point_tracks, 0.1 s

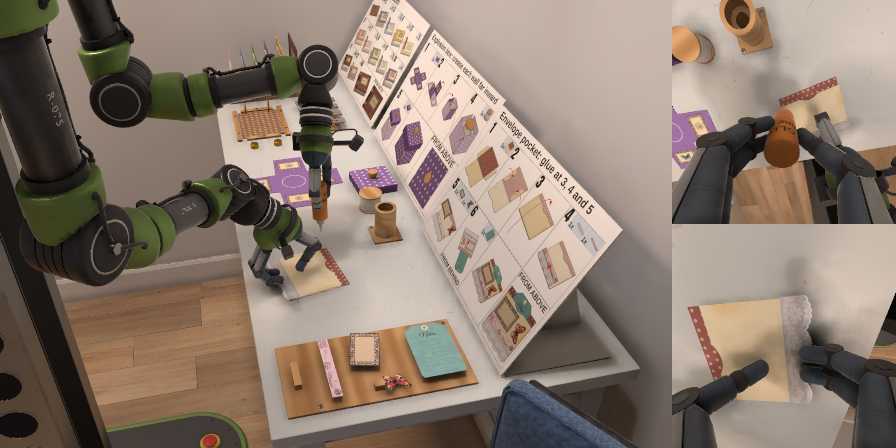R -89 97 1294, 15 78 61, -91 35 -22, 28, tips 0 -23 129, 12 22 131, -12 22 131. L -32 -53 1288, 3 81 59, -10 59 -80, 21, tips 0 20 145, 12 -18 146, -12 -18 146. Base. Camera 1609, -3 -82 -57
0: (276.0, 225.1, 1.221)
1: (300.3, 269.4, 1.299)
2: (276.7, 278.6, 1.288)
3: (0.000, -0.023, 0.129)
4: (0.012, 0.022, 0.131)
5: (-0.012, 0.022, 0.131)
10: (315.1, 139.4, 1.217)
11: (316.7, 201.1, 1.271)
12: (319.2, 189.2, 1.304)
13: (0.000, 0.020, 0.145)
14: (0.012, -0.018, 0.146)
15: (-0.012, -0.018, 0.146)
base: (0.000, 0.000, 0.000)

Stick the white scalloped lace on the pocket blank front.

0: (276.4, 227.2, 1.223)
1: (301.1, 271.1, 1.301)
2: (277.5, 280.4, 1.291)
10: (315.1, 139.3, 1.217)
11: (317.1, 198.9, 1.277)
12: (318.7, 191.3, 1.298)
13: (0.000, 0.006, 0.140)
14: (0.012, -0.005, 0.141)
15: (-0.012, -0.003, 0.141)
